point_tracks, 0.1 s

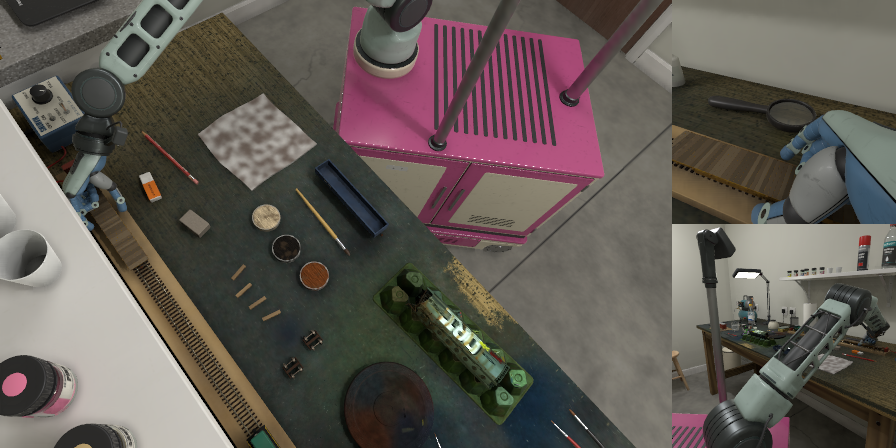R -420 -16 814, 27 78 57, -77 53 -36, 31, tips 13 9 104, 12 70 106, 5 37 62, -9 34 55, -18 33 50. Camera 803, 9 -42 -90
0: (63.0, 157.5, 0.746)
1: (117.0, 206.9, 0.823)
2: (90.1, 221.7, 0.805)
3: (0.013, 0.009, 0.104)
4: (0.012, 0.070, 0.106)
5: (0.005, 0.037, 0.062)
6: (-0.009, 0.034, 0.055)
7: (-0.018, 0.033, 0.050)

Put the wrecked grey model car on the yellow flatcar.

0: (61.5, 155.6, 0.740)
1: (116.1, 205.5, 0.817)
2: (88.9, 220.5, 0.799)
